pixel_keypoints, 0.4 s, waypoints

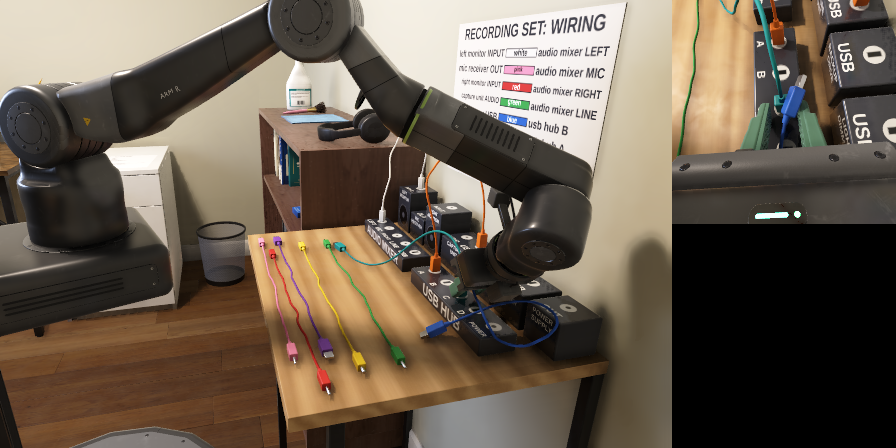R 208 101 735, -18 43 89, 97 -7 23, 28. Base. Camera 1153, 0 -94 -34

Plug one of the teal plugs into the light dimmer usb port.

R649536515611590512642592497 B500500500
